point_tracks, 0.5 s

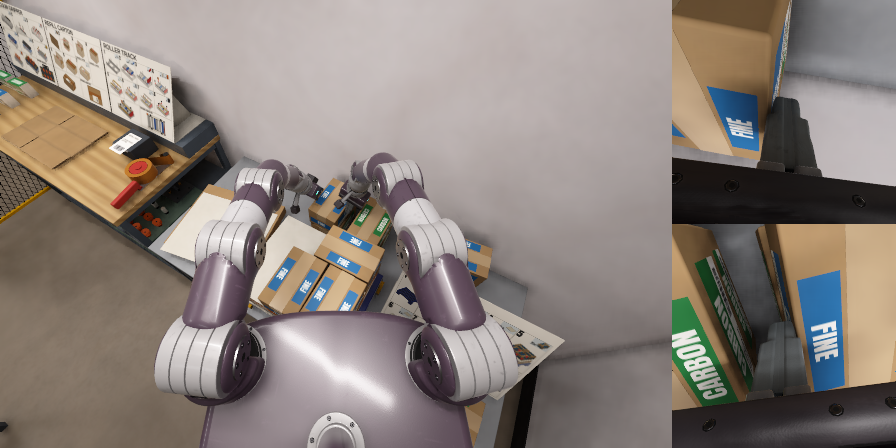R 49 -57 1012, -14 44 88, -83 -53 13, 0. L -69 -115 1047, 32 12 94, -82 -45 34, 0. Base. Head 0 58. Camera 995, 0 -53 -85
0: (355.0, 189.9, 0.905)
1: (350.5, 209.1, 1.010)
2: (346.0, 206.3, 1.013)
10: (303.6, 185.0, 0.935)
11: (314.8, 191.9, 1.051)
12: (319.0, 194.1, 1.044)
base: (0.000, 0.000, 0.000)
head: (-0.001, 1.013)

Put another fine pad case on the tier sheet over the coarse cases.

0: (354.3, 182.4, 0.877)
1: (349.5, 202.7, 0.983)
2: (344.8, 199.8, 0.985)
10: (303.9, 179.1, 0.905)
11: (315.6, 187.0, 1.021)
12: (319.9, 189.2, 1.015)
base: (0.000, 0.000, 0.001)
head: (-0.003, 1.013)
